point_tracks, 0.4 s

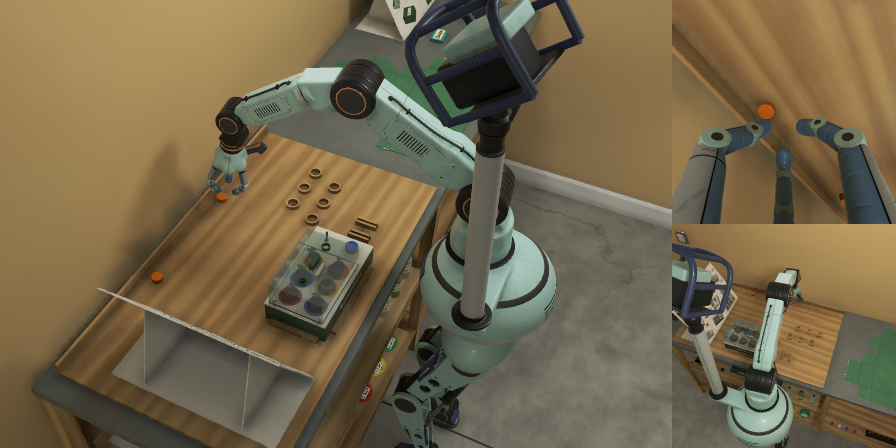R -291 -102 1964, -18 63 76, -3 77 -64, 33, tips 0 -25 147, 21 12 147, -22 12 147. Base. Camera 2313, 2 -69 -72
0: (229.7, 153.5, 1.873)
1: (227.8, 177.5, 1.981)
2: (225.3, 192.2, 1.947)
3: (0.000, -0.025, 0.147)
4: (0.021, 0.012, 0.147)
5: (-0.022, 0.012, 0.147)
base: (0.000, 0.000, 0.000)

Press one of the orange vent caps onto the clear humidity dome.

0: (223.5, 152.5, 1.909)
1: (219.0, 175.0, 2.017)
2: (220.2, 190.2, 1.985)
3: (0.000, -0.024, 0.147)
4: (0.022, 0.013, 0.147)
5: (-0.022, 0.013, 0.147)
